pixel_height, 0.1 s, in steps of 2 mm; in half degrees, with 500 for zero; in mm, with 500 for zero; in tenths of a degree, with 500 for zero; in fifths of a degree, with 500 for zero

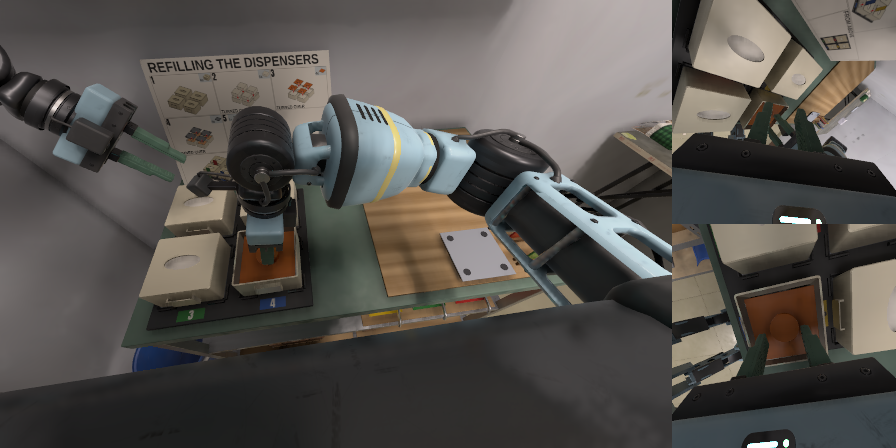R -126 363 206, -21 98 -3, -17 0 98, 46. L -290 265 312, 63 77 8, 65 -58 50, 32. Base. Head -8 55. Camera 1301, 0 82 57, 100 0 0

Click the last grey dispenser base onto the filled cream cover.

R287239477504482500495 L204174513503505503482 B500500500
